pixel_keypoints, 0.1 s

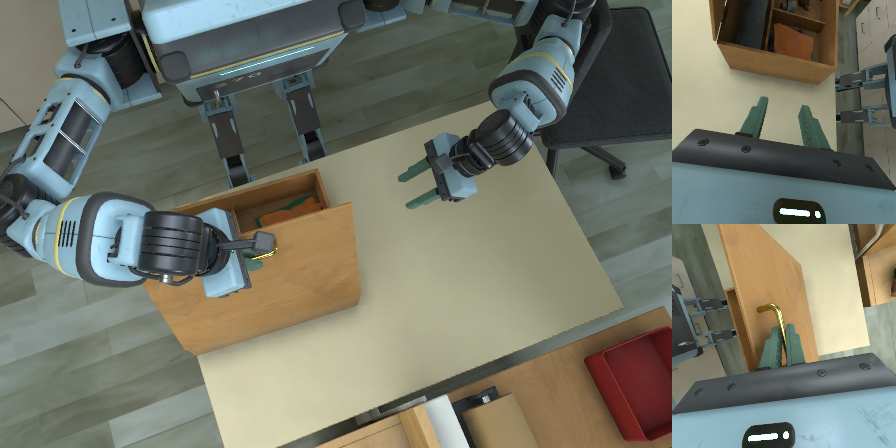R -126 54 905, 33 14 93, 29 92 -25, 8. L 137 -62 1117, -66 38 65, -24 -93 29, 44. Base. Camera 2017, 1 -34 -94

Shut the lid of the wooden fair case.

R370514520409518518413539519 L623406500 B500500500
